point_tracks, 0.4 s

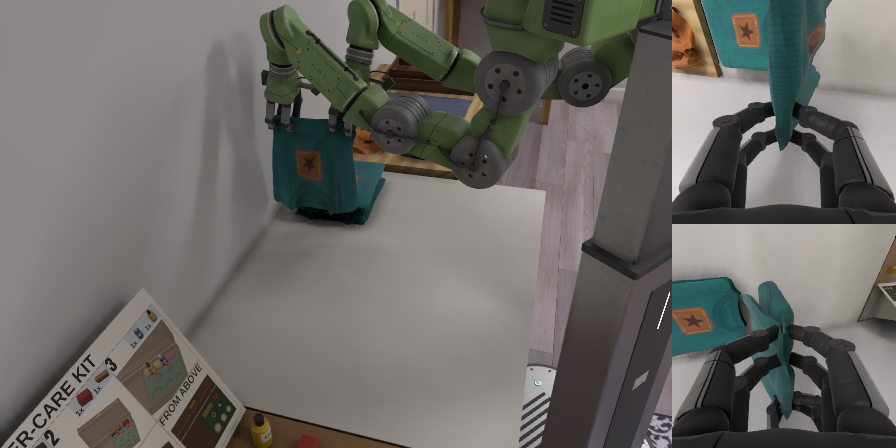R 14 -212 1393, -22 92 31, -27 25 -93, 4, tips 18 -10 144, 18 10 144, -18 11 144, -18 -7 143. L -119 -233 1432, -5 62 78, -30 74 -61, 3, tips 18 10 143, 18 -9 144, -18 -10 144, -18 10 143. Base. Camera 916, -5 -82 -57
0: (353.6, 75.5, 1.356)
1: (342.7, 128.2, 1.404)
2: (339.9, 129.3, 1.382)
3: (0.018, -0.010, 0.144)
4: (0.018, 0.010, 0.144)
5: (-0.018, 0.011, 0.144)
6: (-0.018, -0.007, 0.143)
10: (282.5, 80.8, 1.338)
11: (281.8, 125.6, 1.425)
12: (285.3, 119.3, 1.439)
13: (0.018, 0.010, 0.143)
14: (0.018, -0.009, 0.144)
15: (-0.018, -0.010, 0.144)
16: (-0.018, 0.010, 0.143)
base: (0.000, 0.000, 0.000)

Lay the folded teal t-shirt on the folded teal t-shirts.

0: (353.8, 89.3, 1.375)
1: (342.9, 140.9, 1.421)
2: (340.6, 142.0, 1.402)
3: (0.018, 0.018, 0.127)
4: (0.018, -0.030, 0.114)
5: (-0.018, -0.029, 0.116)
6: (-0.018, 0.029, 0.116)
10: (283.7, 94.4, 1.357)
11: (283.2, 137.4, 1.444)
12: (286.2, 131.9, 1.456)
13: (0.018, -0.017, 0.127)
14: (0.018, 0.030, 0.115)
15: (-0.018, 0.030, 0.115)
16: (-0.018, -0.029, 0.116)
